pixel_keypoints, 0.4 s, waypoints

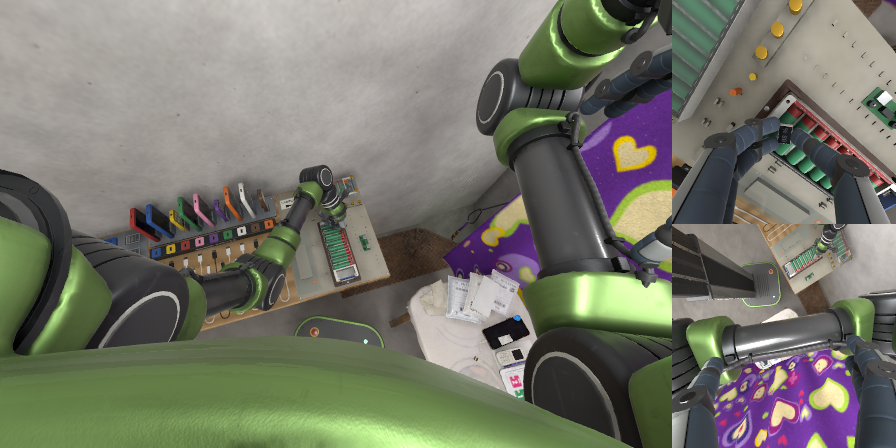R 243 -48 231, 0 41 91, 17 -90 40, 126, tips 0 -75 146, 12 74 147, -12 74 147. L -13 -4 998, -5 37 93, 78 60 -20, 10, tips 0 15 146, 12 -12 147, -12 -12 147. Base. Head 10 66. Camera 1814, 0 -41 -91

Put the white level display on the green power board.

R928167499 L528495486525515489520516481t500494498i500503498m500504499 B500500500 E500500
